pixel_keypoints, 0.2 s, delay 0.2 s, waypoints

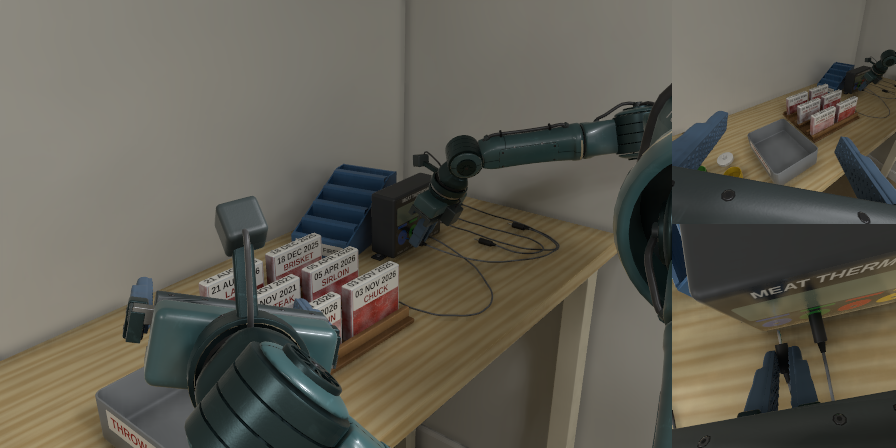R 164 28 1383, -32 71 63, 66 -31 68, 12. L -85 62 532, -25 -16 95, 95 16 28, 110. Base. Camera 620, -3 -92 -39

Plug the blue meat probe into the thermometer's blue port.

R605452503577521505583516500 L408700500 B500500500
